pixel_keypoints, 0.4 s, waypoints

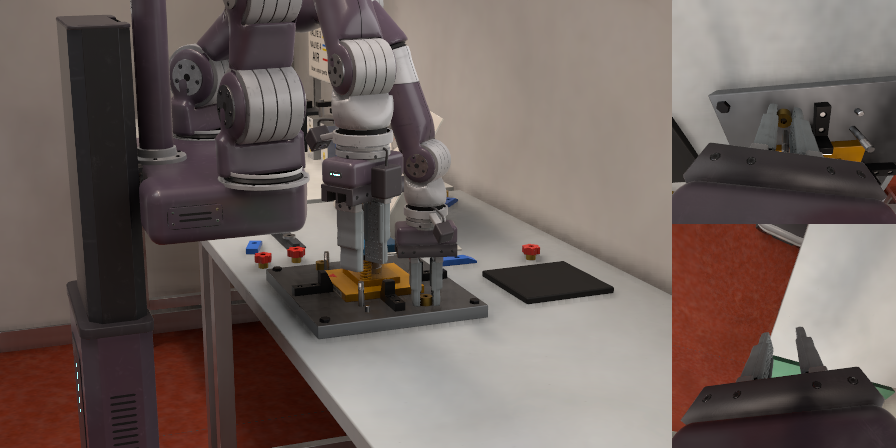R 34 38 1269, 2 97 25, 67 -20 72, 34. L 145 118 1724, 2 97 26, -100 3 -4, 21. Base. Camera 592, -1 -97 -26

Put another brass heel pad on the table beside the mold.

R526399500511555498542538501 L588500500582607500593607500 B500500500
